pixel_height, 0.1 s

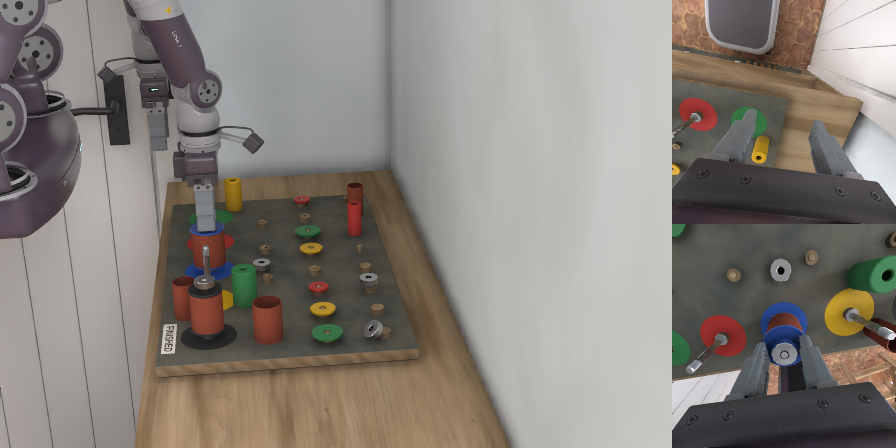R -230 682 1634, 0 100 -1, 9 -1 -100, 39. L -346 636 1921, 0 100 1, -10 0 99, 66. Base. Camera 798, -1 39 92, 100 2 0

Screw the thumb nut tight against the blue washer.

R206217116500491500481 B500500500
